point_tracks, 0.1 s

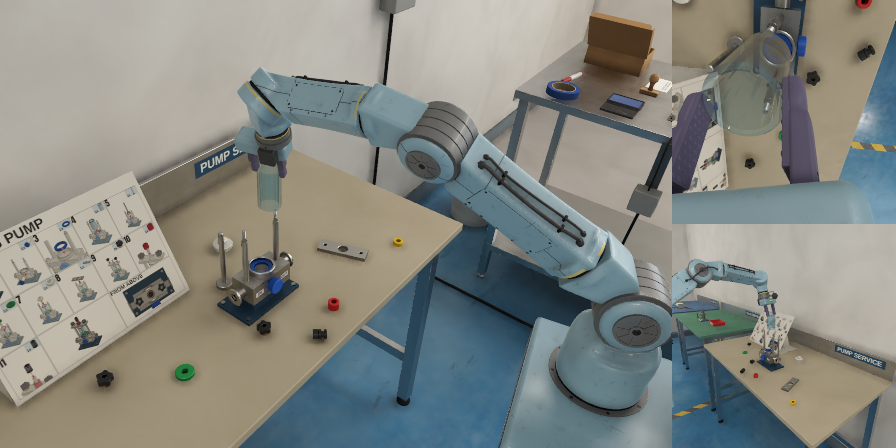R -112 -107 1203, 5 60 80, 94 25 -24, 48. Base. Camera 1752, 5 -80 -59
0: (270.9, 125.9, 1.108)
1: (263.4, 165.9, 1.212)
2: (294.7, 173.6, 1.195)
base: (0.000, 0.000, 0.000)

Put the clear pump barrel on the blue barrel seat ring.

0: (261.1, 145.6, 1.108)
1: (256.7, 184.3, 1.211)
2: (283.7, 191.4, 1.196)
